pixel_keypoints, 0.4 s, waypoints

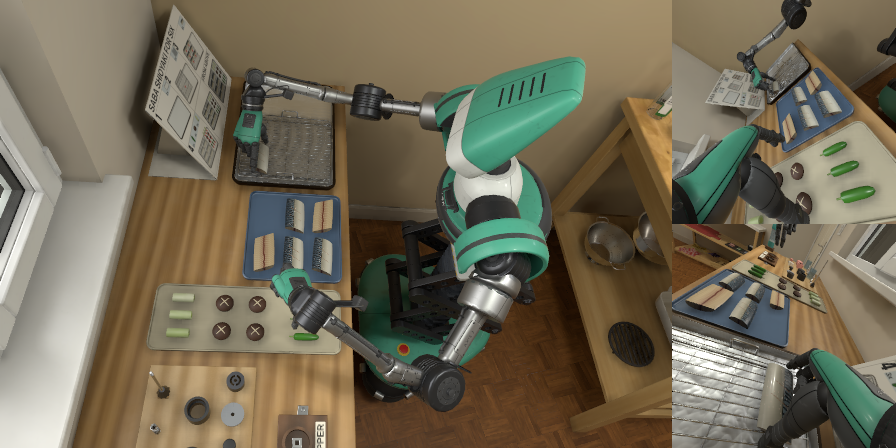R -226 -204 1476, 5 57 82, -25 80 -55, 71, tips 15 -13 123, 15 104 124, 6 43 70, -10 41 61, -22 40 55. L -100 168 1121, -29 51 81, 19 86 -47, 96, tips 15 12 123, 24 -104 125, 6 -106 125, -10 -40 66, -21 -39 59. Base. Camera 1191, 12 -53 -84

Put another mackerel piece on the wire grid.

R421353461434380466423418461t500500500i500502500m500501504r500498504l500499504 L467576500t500500500i500498499m500500500r500500500l500500500 B500500500
